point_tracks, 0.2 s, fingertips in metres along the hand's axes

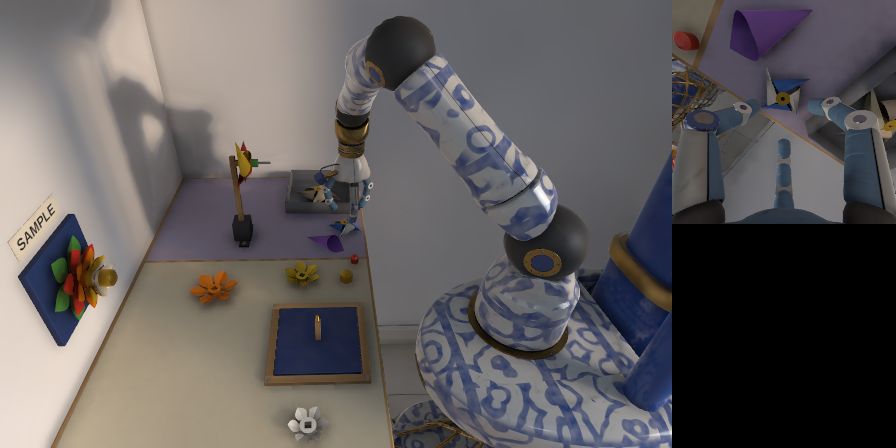R 33 -38 1074, 0 81 59, -18 -58 80, 62, tips 0 -39 147, 34 19 147, -34 19 147. Base. Camera 660, 0 -80 -59
0: (349.5, 163.8, 1.004)
1: (352.0, 217.0, 1.042)
2: (345.2, 198.6, 1.107)
3 thumb: (0.000, -0.039, 0.147)
4 index: (0.034, 0.019, 0.147)
5 middle: (-0.034, 0.019, 0.147)
base: (0.000, 0.000, 0.000)

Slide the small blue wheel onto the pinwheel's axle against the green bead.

0: (349.7, 165.8, 1.007)
1: (352.1, 218.8, 1.045)
2: (345.4, 200.3, 1.110)
3 thumb: (0.000, -0.039, 0.146)
5 middle: (-0.033, 0.019, 0.147)
